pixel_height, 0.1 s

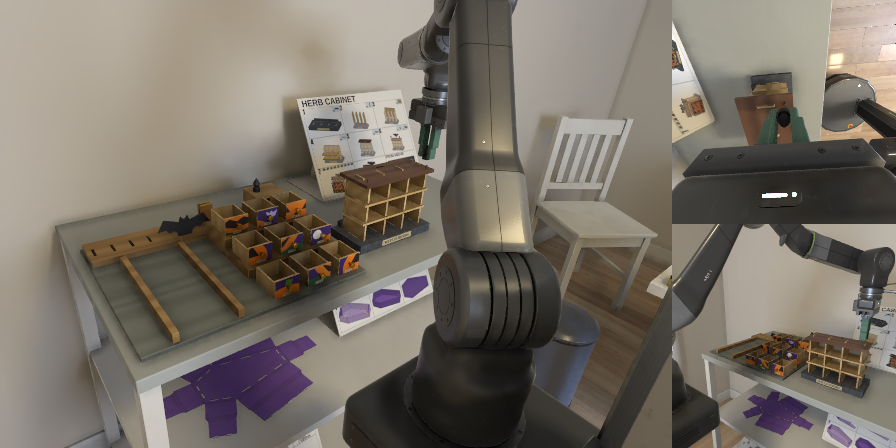R 245 337 1075, -1 100 -1, 62 -1 -78, 17. Base. Camera 547, 3 45 89, 100 -7 0

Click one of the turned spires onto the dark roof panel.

R428155203500500500483 B500500500
